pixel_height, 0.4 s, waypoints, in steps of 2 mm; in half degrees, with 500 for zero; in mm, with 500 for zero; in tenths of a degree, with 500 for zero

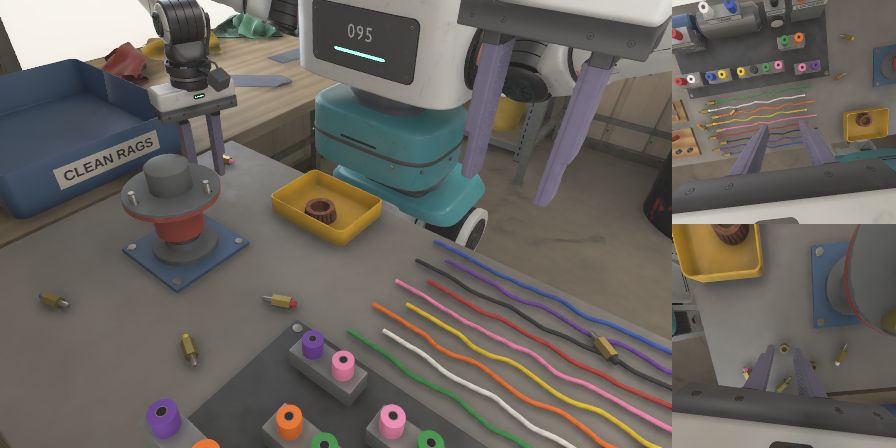R -227 437 704, 0 100 0, -79 0 -61, 35. L 157 208 338, 0 100 0, -78 0 63, 56. Base. Camera 1326, 1 62 79, 100 -2 0

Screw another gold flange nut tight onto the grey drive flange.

R208182433500495500500 L508173559 B500500500
